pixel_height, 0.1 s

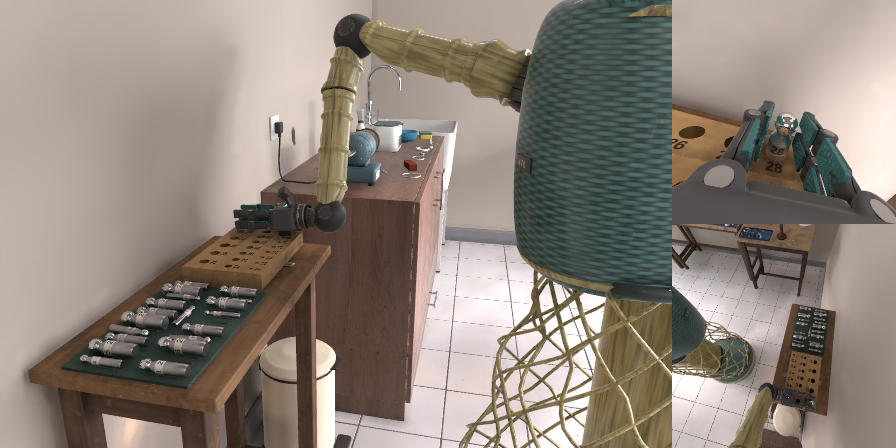R -241 430 1383, -97 8 24, 24 0 97, 36. Camera 510, 0 31 95, 100 0 0

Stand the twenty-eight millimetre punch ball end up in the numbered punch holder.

R244216080500500500506
